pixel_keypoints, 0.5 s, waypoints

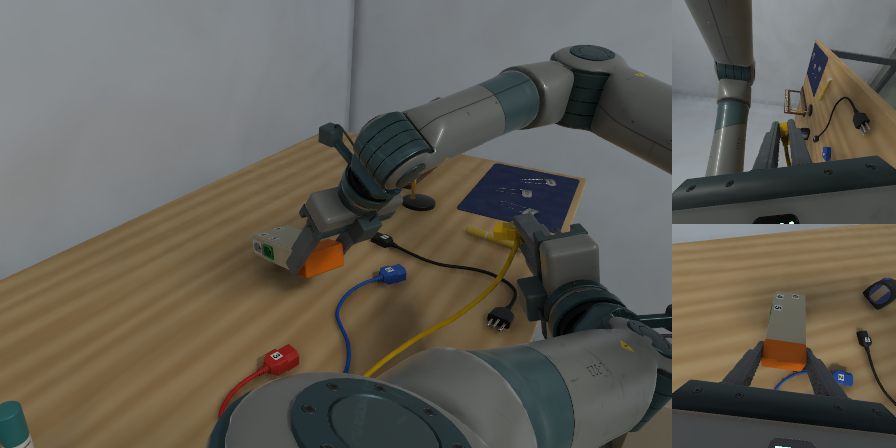R -29 50 793, -36 52 77, 81 -23 54, 71. L 239 10 650, 3 -43 90, 24 88 41, 16. Camera 478, 4 -89 -45

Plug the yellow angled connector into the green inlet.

R560434558510538491524509519 L721585500689520495687499505
